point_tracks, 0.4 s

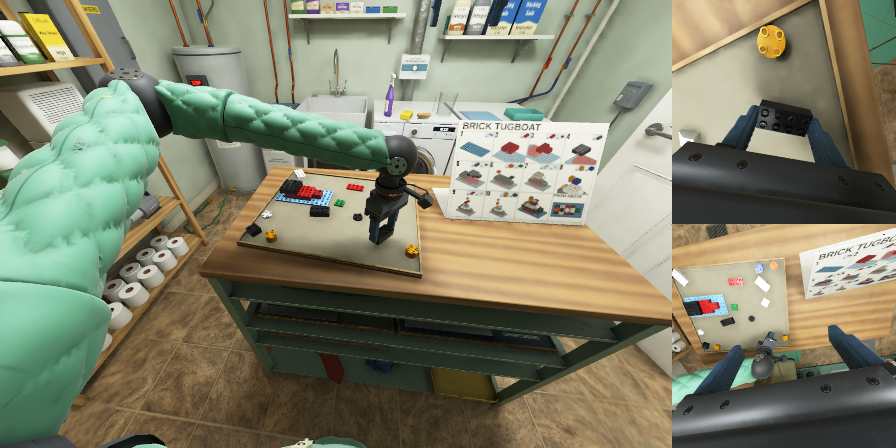R 263 -419 458, 0 76 65, 100 5 -6, 110. L 124 19 601, 1 75 66, -75 44 -50, 62. Camera 471, 0 -76 -65
0: (490.1, -78.0, 0.380)
1: (431.2, 18.2, 0.462)
2: (496.8, 17.8, 0.454)
10: (388.1, 192.4, 0.522)
11: (371.1, 237.4, 0.580)
12: (390.9, 223.4, 0.622)

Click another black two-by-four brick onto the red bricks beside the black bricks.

0: (489.0, -77.8, 0.380)
1: (430.4, 18.4, 0.462)
2: (496.1, 17.8, 0.454)
10: (355.5, 170.6, 0.566)
11: (346.0, 214.8, 0.623)
12: (360.0, 202.6, 0.667)
